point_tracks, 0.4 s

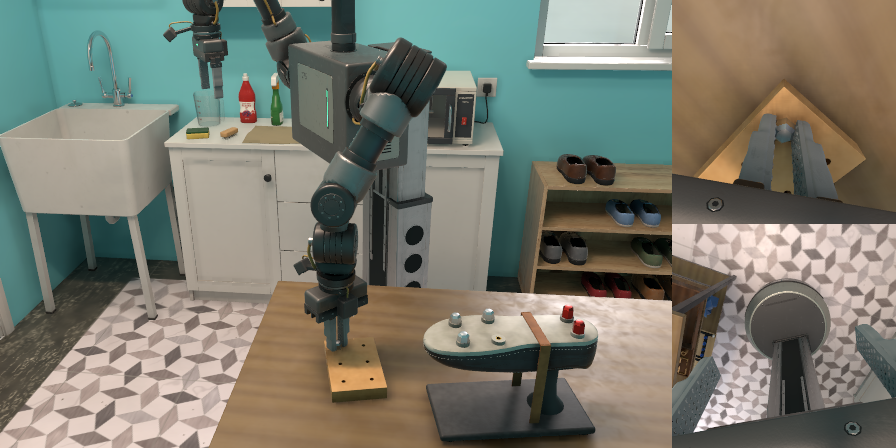R -306 -334 1517, 1 91 42, -44 -37 82, 110. L 2 221 1164, 1 91 42, 82 -25 52, 15. Camera 726, -1 -91 -42
0: (205.8, 37.0, 1.467)
1: (218.2, 92.7, 1.464)
2: (203.8, 82.5, 1.570)
10: (335.2, 285.3, 1.113)
11: (343.5, 337.0, 1.173)
12: (328.5, 343.5, 1.155)

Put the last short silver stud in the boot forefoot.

0: (205.8, 37.0, 1.467)
1: (218.2, 92.6, 1.464)
2: (203.9, 82.5, 1.570)
10: (335.0, 273.9, 1.104)
11: (339.8, 326.0, 1.165)
12: (331.6, 333.8, 1.143)
